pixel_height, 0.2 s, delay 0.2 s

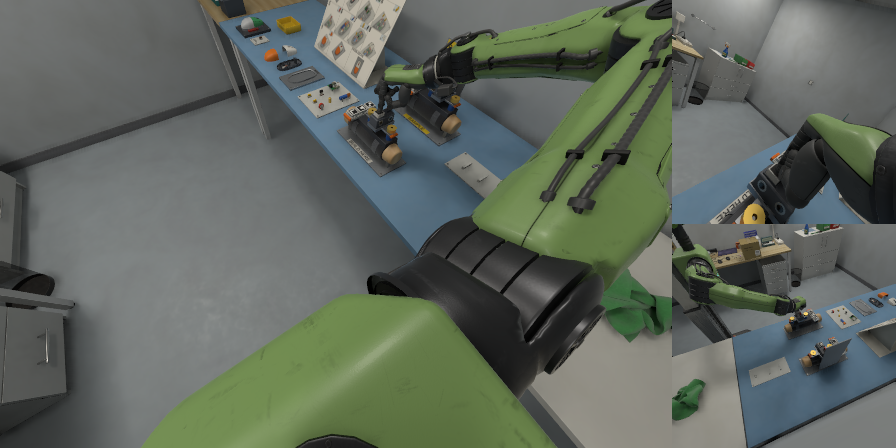R 124 394 583, -33 94 10, -80 -33 51, 0, tips 21 44 80, 18 45 123, 6 44 75, -10 40 66. Base. Camera 563, 0 88 48, 100 0 0

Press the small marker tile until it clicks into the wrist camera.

R379108166499503500500t500500500i499503501m500500500r500500500 B500500500
